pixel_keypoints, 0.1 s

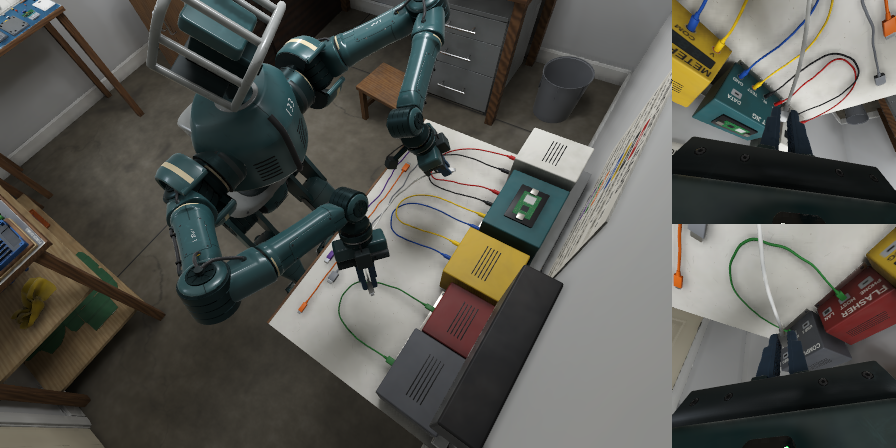R 74 131 861, 24 81 53, 96 -27 -2, 11. L 272 -138 955, 61 36 71, -5 -87 49, 11. Base. Camera 982, -15 -48 -86

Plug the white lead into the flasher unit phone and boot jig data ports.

R533517503543582501550576503 L593382497614419489613428495 B500500500
